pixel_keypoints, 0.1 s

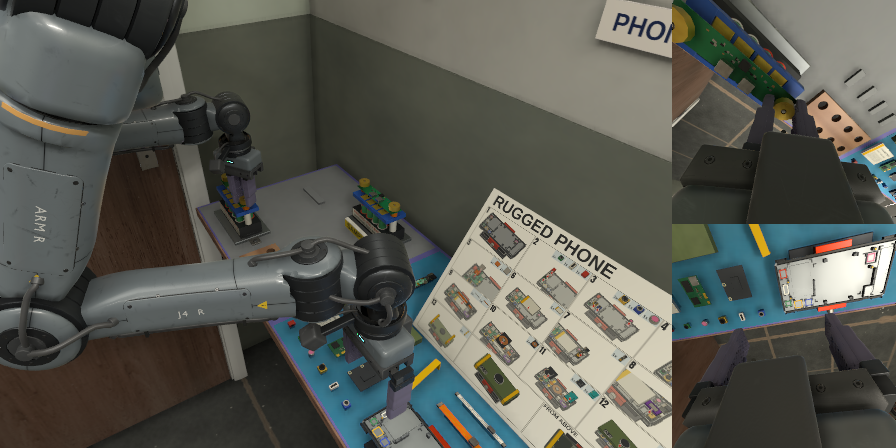R 55 221 654, 2 80 60, 51 51 -69, 94. L -211 -60 1057, 2 80 60, 89 26 -37, 25. Base. Camera 1497, -2 -80 -60

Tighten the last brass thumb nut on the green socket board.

R540645500 L400391500414463501402457499 B500500500
